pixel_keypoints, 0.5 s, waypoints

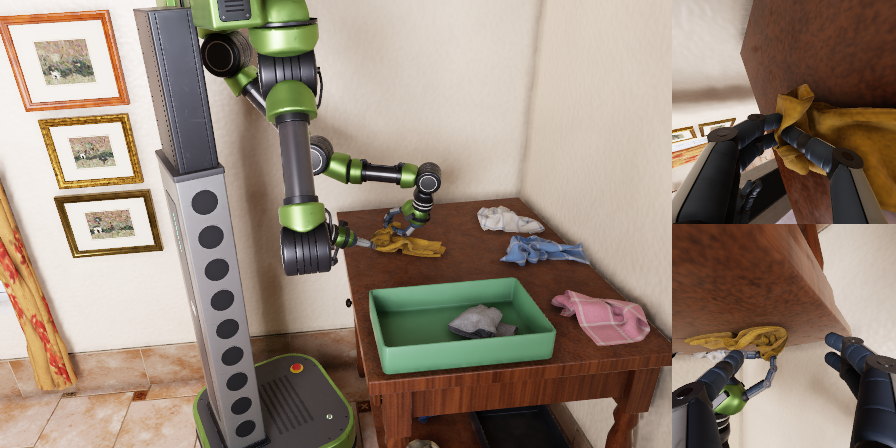R 63 56 1529, 44 17 88, -87 -17 46, 89, tips 0 -54 145, 12 52 147, -12 53 146. L 177 8 1630, -58 37 73, 52 86 -2, 0, tips 0 6 140, 12 -9 145, -12 -9 145. Base. Camera 1542, -5 -90 -43

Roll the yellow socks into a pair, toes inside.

R503517500535530501505521498t500500501i500500500m500500501 L582487499556508499553499498t500480488i500520490m500520490 B500500500
